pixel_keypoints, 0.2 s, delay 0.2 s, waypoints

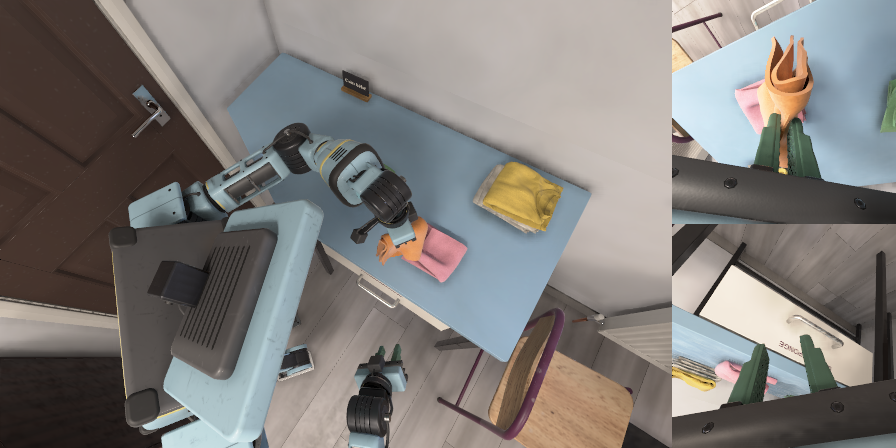R 140 331 829, 36 -27 89, -86 27 43, 34. L 155 22 759, 31 35 88, -30 -85 44, 9. Base. Camera 1746, -10 -38 -92

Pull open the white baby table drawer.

R538729535559676525542682528 L556484500562507498565518502 B500500500
